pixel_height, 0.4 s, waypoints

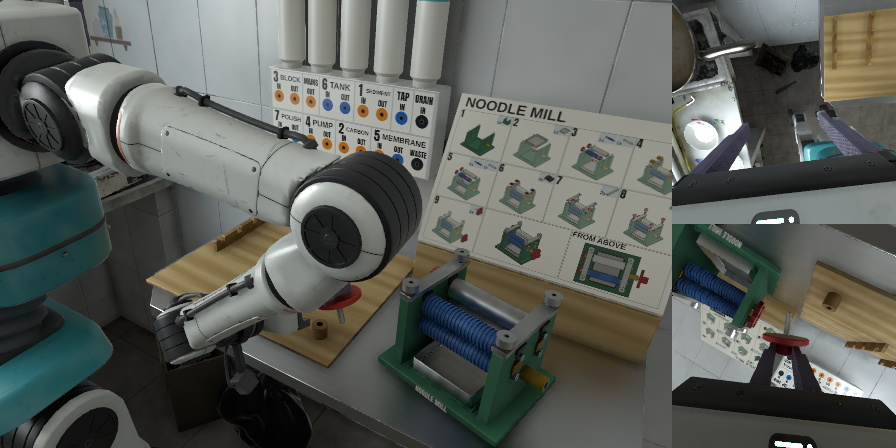R 8 441 617, 68 22 70, -73 34 59, 27. L -524 172 958, 0 100 0, 87 0 -49, 128. Base. Camera 578, 1 47 88, 100 -2 0

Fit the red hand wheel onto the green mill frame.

R353299141458485464473 B500500500
